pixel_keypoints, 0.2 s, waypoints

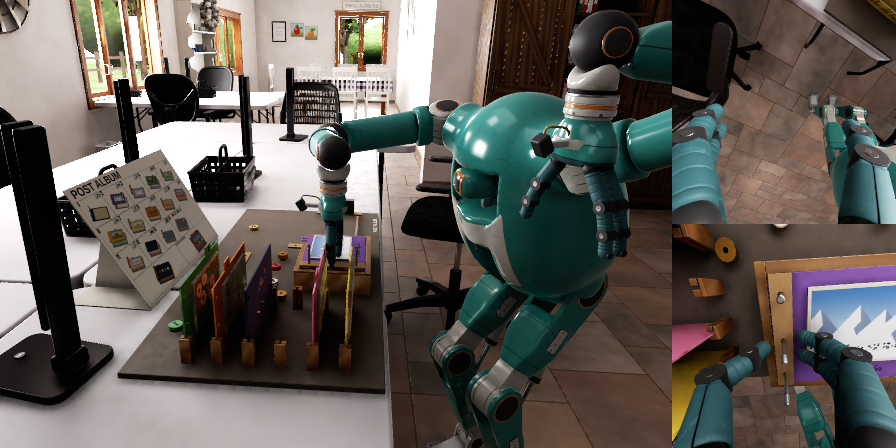R -8 69 1046, -1 93 36, 8 -36 93, 29, tips 0 -24 146, 12 22 147, -12 22 147. L 317 2 631, -1 94 35, -35 -34 87, 126, tips 0 75 145, 12 -74 147, -12 -74 147. Base. Camera 1275, 1 -94 -35

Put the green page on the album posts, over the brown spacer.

R495453491494536488496521495t500500500i500501500m500500500 L745372501690477501774531501 B500499500
